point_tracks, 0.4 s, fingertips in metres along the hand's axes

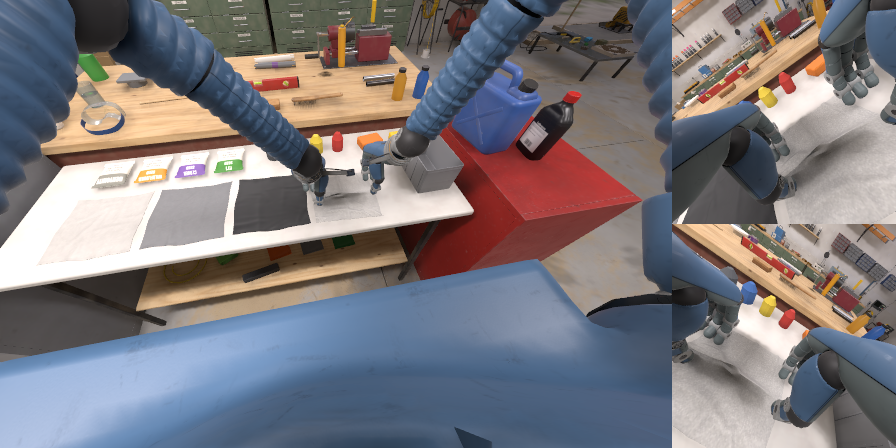R 137 -163 871, -1 57 82, -20 -80 56, 48, tips 26 38 198, 37 112 200, 7 112 200, -22 113 193. L -68 -121 882, 0 57 82, 13 81 -56, 48, tips 26 -37 198, 37 -110 200, 7 -111 200, -22 -111 194. Camera 1474, 0 -58 -81
0: (374.8, 155.8, 0.772)
1: (372.8, 187.4, 0.852)
2: (367.7, 175.1, 0.890)
3 thumb: (0.026, 0.038, 0.198)
4 index: (0.037, 0.112, 0.200)
5 middle: (0.007, 0.112, 0.200)
6 ring: (-0.022, 0.113, 0.193)
10: (315.5, 168.8, 0.783)
11: (318.6, 198.7, 0.863)
12: (317.0, 186.0, 0.901)
13 thumb: (0.026, -0.037, 0.198)
14 index: (0.037, -0.110, 0.200)
15 middle: (0.007, -0.111, 0.200)
16 ring: (-0.022, -0.111, 0.194)

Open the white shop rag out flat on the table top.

0: (374.9, 155.9, 0.772)
1: (372.8, 187.4, 0.851)
2: (367.7, 175.1, 0.890)
3 thumb: (0.027, 0.038, 0.198)
4 index: (0.037, 0.113, 0.200)
10: (315.5, 169.5, 0.783)
11: (318.7, 200.6, 0.859)
12: (316.9, 185.4, 0.905)
13 thumb: (0.026, -0.029, 0.199)
14 index: (0.037, -0.116, 0.200)
15 middle: (0.007, -0.115, 0.200)
16 ring: (-0.022, -0.116, 0.194)
